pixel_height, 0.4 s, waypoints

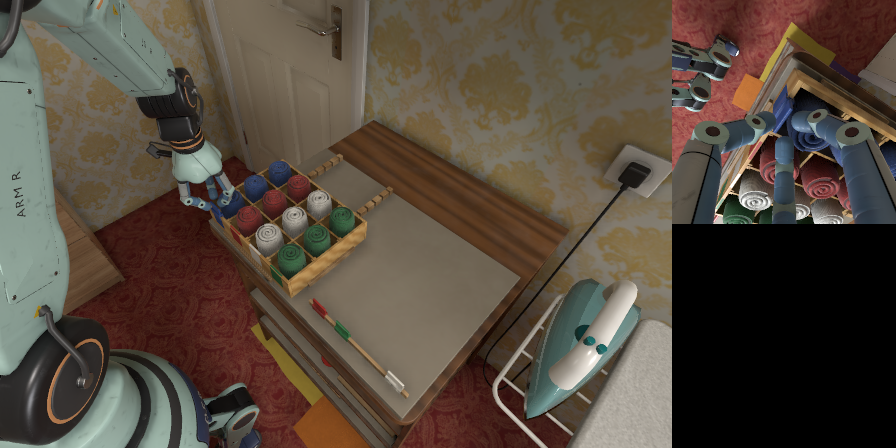R -268 567 541, 2 100 2, 71 -3 70, 18, tips 0 -17 147, 15 8 147, -14 9 146. Base. Camera 684, -1 77 64, 100 1 0

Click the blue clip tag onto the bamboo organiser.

R208201117497502502501t500500500i499500500m499500500 B500500500
